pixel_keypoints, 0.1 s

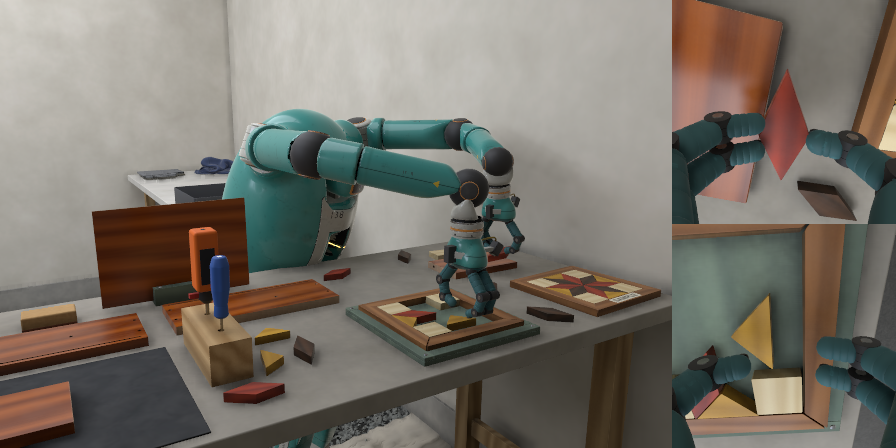R 240 166 1036, 0 98 19, 47 17 -87, 46, tips 0 -32 130, 12 31 131, -12 31 131. L 420 71 1407, 10 95 28, 59 17 -79, 29, tips 0 25 130, 12 -21 131, -12 -21 132. Base. Camera 432, -1 -98 -21

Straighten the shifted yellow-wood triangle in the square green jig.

R623534519609616521633633517t500500500i500500500m500500500 L660473500667542504656538496t500485491i500512494m500512494
